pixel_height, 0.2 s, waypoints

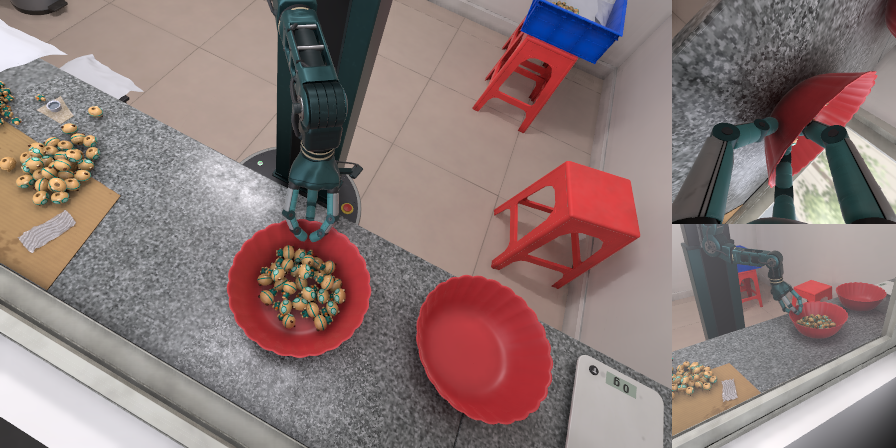R 43 615 303, -1 72 -70, -6 -69 -72, 10, tips 0 -17 152, 10 6 151, -10 6 152. Camera 670, 14 88 46, 99 -15 0

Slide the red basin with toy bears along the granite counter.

R307231055500500500520t500495501i513507501m491505501
